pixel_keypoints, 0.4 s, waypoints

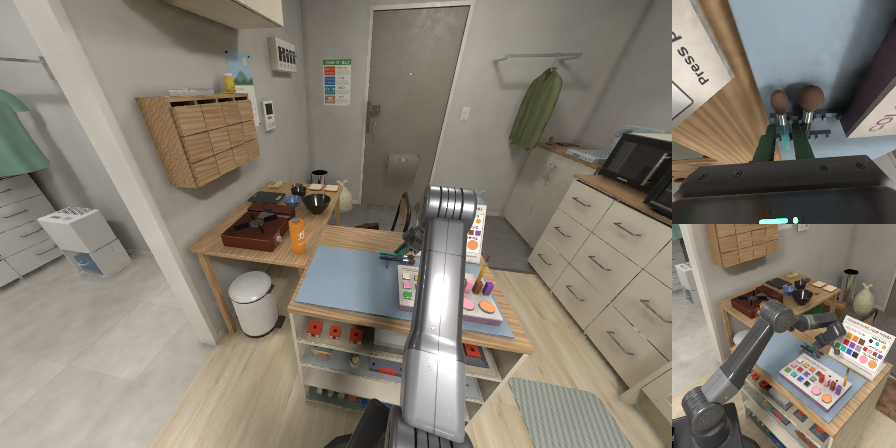R 260 128 949, -55 65 52, -19 51 -84, 23. Base. Camera 639, 0 -85 -53

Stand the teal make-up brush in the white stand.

R581517500560541490560545510 B500500500
